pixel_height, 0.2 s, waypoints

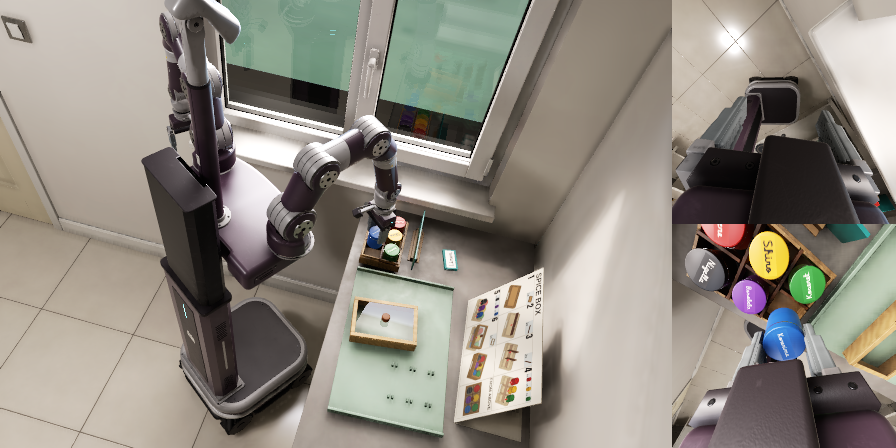R 263 1414 1118, 0 100 -1, 51 -1 -86, 50. L -387 1348 1419, 0 100 0, 87 0 49, 94. Base. Camera 1544, 7 77 63, 100 -9 0

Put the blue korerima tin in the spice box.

R375234121500500500490 L188142196 B500500500
